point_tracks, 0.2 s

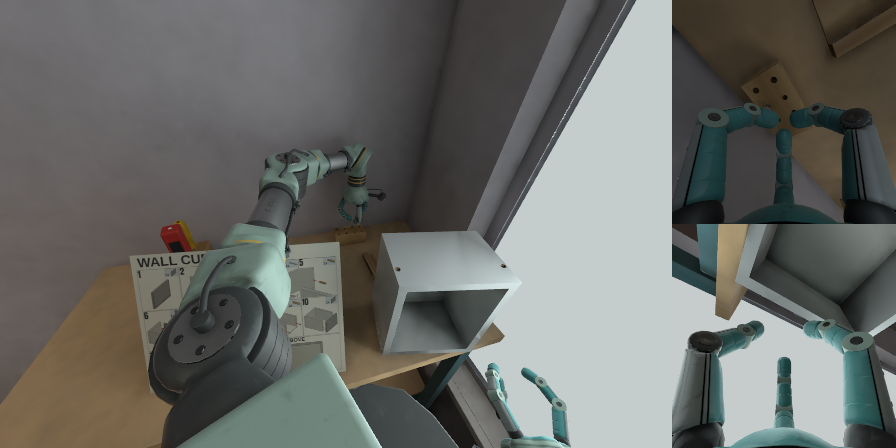R 331 296 432, 14 -62 77, 0 -78 -63, 50, tips 0 -33 147, 28 16 147, -28 16 146. L 67 -13 831, 0 81 58, 22 57 -79, 15, tips 0 15 132, 13 -7 132, -13 -8 133. Base. Head 57 36. Camera 1378, 0 -81 -59
0: (542.3, 467.8, 0.339)
1: (498.2, 382.7, 0.454)
2: (515.7, 370.1, 0.410)
3: (0.000, -0.033, 0.147)
4: (0.028, 0.016, 0.147)
5: (-0.028, 0.016, 0.146)
10: (354.8, 190.4, 0.762)
11: (354.5, 222.1, 0.817)
12: (351.8, 216.9, 0.845)
13: (0.000, 0.015, 0.132)
14: (0.013, -0.007, 0.132)
15: (-0.013, -0.008, 0.133)
base: (0.000, 0.000, 0.000)
head: (0.994, 0.626)

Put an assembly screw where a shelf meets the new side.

0: (542.3, 468.1, 0.339)
1: (498.2, 382.9, 0.454)
2: (515.7, 370.2, 0.410)
5: (-0.028, 0.017, 0.146)
10: (353.2, 192.7, 0.788)
11: (353.1, 223.1, 0.844)
12: (350.5, 218.0, 0.872)
14: (0.014, -0.008, 0.133)
15: (-0.014, -0.008, 0.133)
head: (0.992, 0.626)
